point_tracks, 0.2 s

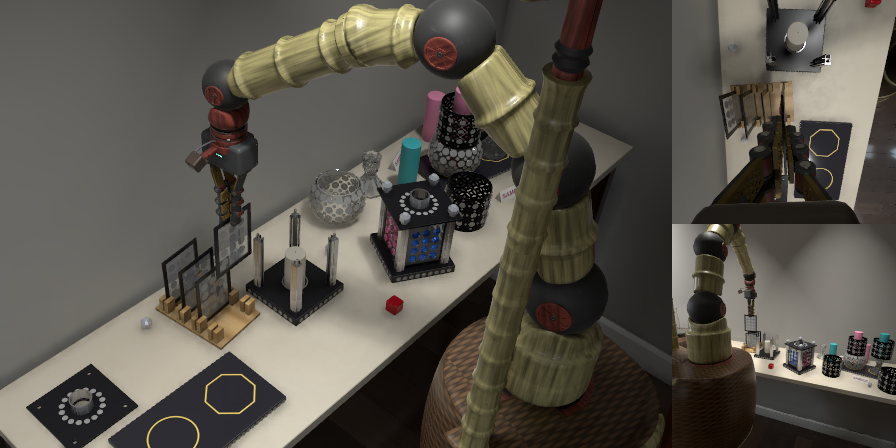R -191 -17 1558, -5 76 65, 80 42 -43, 2. Base. Camera 2056, 5 -76 -65
0: (229.4, 161.5, 1.480)
1: (227.0, 211.4, 1.563)
2: (236.0, 216.5, 1.553)
base: (0.000, 0.000, 0.000)

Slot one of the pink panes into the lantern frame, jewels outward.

0: (239.5, 135.8, 1.478)
1: (237.2, 187.3, 1.561)
2: (245.2, 191.8, 1.552)
